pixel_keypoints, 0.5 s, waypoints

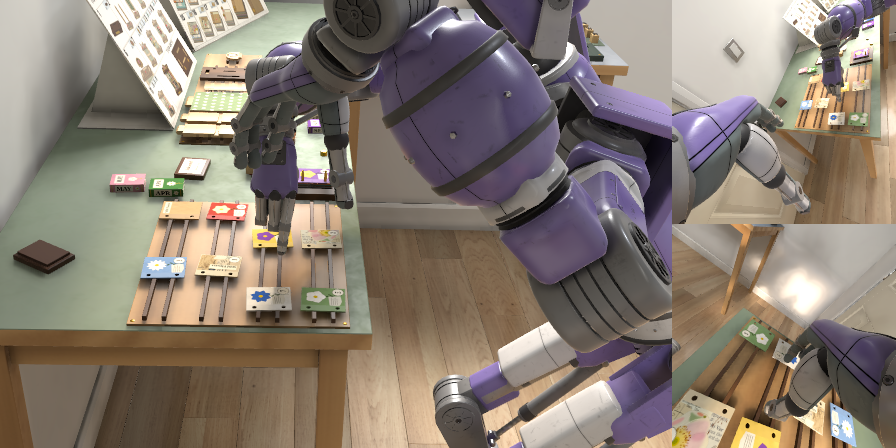R -78 12 1216, -4 88 48, 3 48 -88, 41, tips 15 8 124, 15 85 125, 6 43 74, -10 40 66. L -33 -48 800, -4 87 50, 68 39 -62, 96, tips 15 12 123, 21 -106 124, 4 -106 125, -13 -107 122. Base. Camera 676, 4 -87 -49

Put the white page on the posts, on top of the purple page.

R434459439434558443433593440t500500500i500500500m500500500r500500499 L468243500506457500428394500 B500500500
